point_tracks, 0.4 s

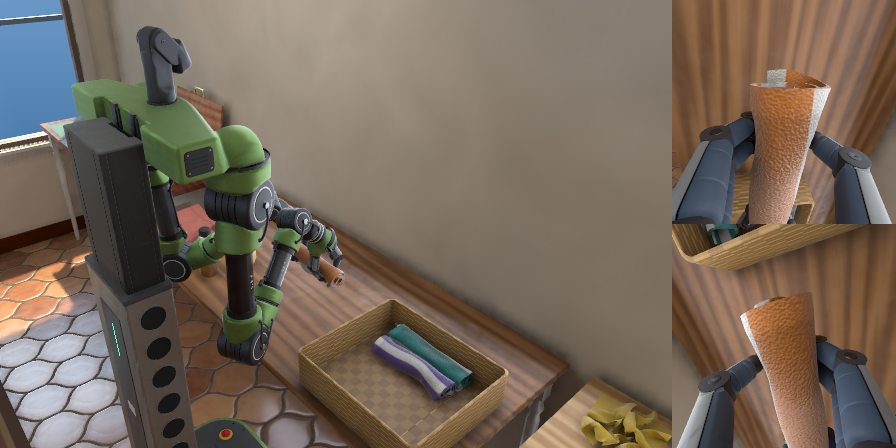R -24 147 1665, 14 82 56, -83 40 -38, 17, tips 0 -17 145, 12 16 147, -12 17 147. L -120 92 1763, 12 81 58, 73 -47 50, 18, tips 0 18 145, 12 -16 146, -12 -17 146. Base. Camera 1920, 1 -88 -48
0: (320.8, 240.0, 1.598)
1: (332.0, 269.7, 1.672)
2: (321.8, 275.0, 1.658)
3: (0.000, -0.017, 0.145)
4: (0.012, 0.016, 0.147)
5: (-0.012, 0.017, 0.147)
10: (290.8, 221.5, 1.694)
11: (301.5, 249.4, 1.773)
12: (292.4, 255.2, 1.754)
13: (0.000, 0.018, 0.145)
14: (0.012, -0.016, 0.146)
15: (-0.012, -0.017, 0.146)
base: (0.000, 0.000, 0.000)

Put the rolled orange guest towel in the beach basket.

0: (320.4, 239.4, 1.600)
1: (331.4, 269.3, 1.674)
2: (321.6, 274.3, 1.660)
3: (0.000, -0.016, 0.145)
4: (0.012, 0.015, 0.146)
5: (-0.012, 0.016, 0.147)
10: (290.4, 221.2, 1.696)
11: (301.0, 249.2, 1.774)
12: (292.2, 254.9, 1.755)
15: (-0.012, -0.016, 0.145)
base: (-0.005, -0.037, 0.000)
